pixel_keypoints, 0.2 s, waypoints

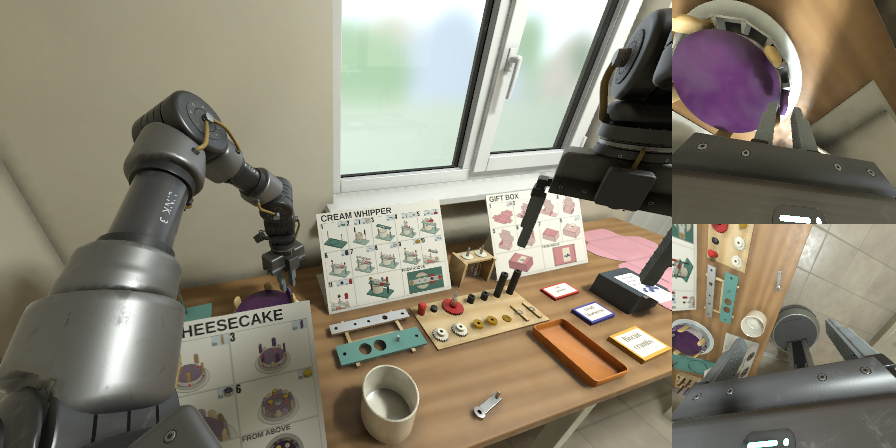R 306 36 332, 0 88 47, 77 30 -57, 110. L -140 173 770, 0 88 48, 69 -35 63, 22. Base. Camera 1357, 0 -88 -48

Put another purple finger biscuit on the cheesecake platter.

R794398494683516496819575495 L435530474446578477433588475 B500500500
